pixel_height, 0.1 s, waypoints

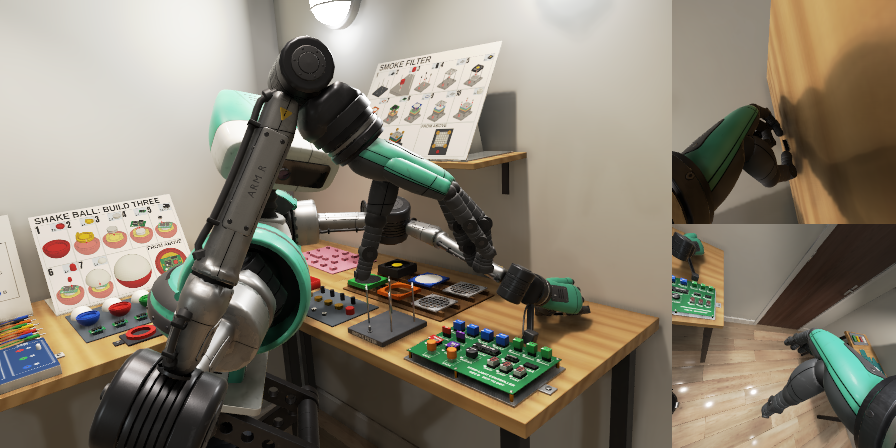R 73 159 501, 0 100 -1, 100 0 7, 96, tips 15 -12 123, 21 106 124, 4 106 125, -13 107 122, -28 104 102. L 459 481 1065, 19 58 79, -98 2 22, 14, tips 17 -26 106, 17 -68 107, 6 -43 74, -10 -40 66, -21 -39 60. Base. Camera 486, -2 21 98, 100 9 0

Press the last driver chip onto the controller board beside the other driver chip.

R419263326501500500500 L557311007496500501499t501501500i500500500m500500500r500500500l500500500 B500500500
